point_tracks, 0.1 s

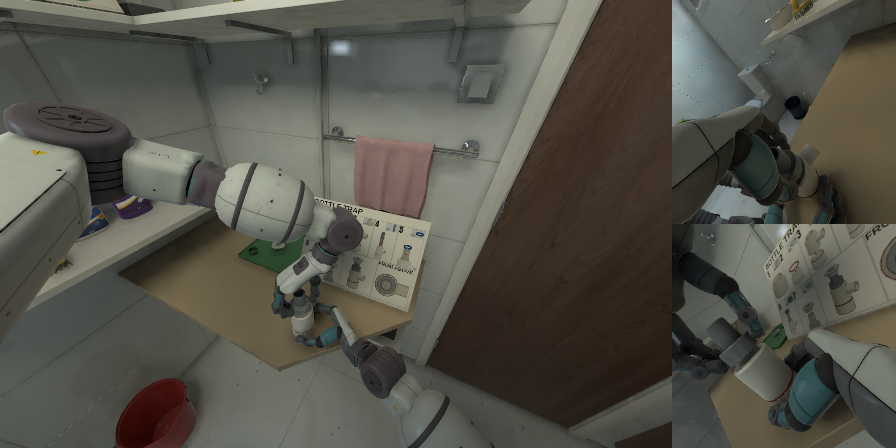R -92 304 670, -95 18 26, 11 -57 81, 58, tips 23 19 153, 31 96 155, 7 98 155. L -99 213 605, 0 82 57, 88 -27 39, 49, tips 21 -20 154, 33 -89 155, 9 -88 154. Base. Camera 657, 0 -82 -57
0: (342.6, 322.0, 0.639)
1: (301.1, 337.5, 0.638)
2: (307.0, 313.0, 0.701)
3: (0.023, 0.019, 0.153)
4: (0.031, 0.096, 0.155)
5: (0.007, 0.098, 0.155)
10: (293.7, 270.7, 0.536)
11: (310.1, 296.7, 0.618)
12: (286.1, 307.1, 0.591)
13: (0.021, -0.020, 0.154)
14: (0.033, -0.089, 0.155)
15: (0.009, -0.088, 0.154)
base: (0.000, 0.000, 0.000)

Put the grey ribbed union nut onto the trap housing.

0: (342.5, 322.6, 0.641)
1: (301.8, 335.8, 0.646)
2: (306.5, 315.9, 0.698)
3: (0.020, 0.055, 0.144)
4: (0.030, 0.073, 0.151)
5: (0.006, 0.085, 0.152)
10: (294.1, 270.0, 0.538)
11: (308.8, 294.0, 0.626)
12: (287.0, 308.8, 0.587)
13: (0.022, -0.018, 0.154)
14: (0.033, -0.091, 0.155)
15: (0.009, -0.090, 0.155)
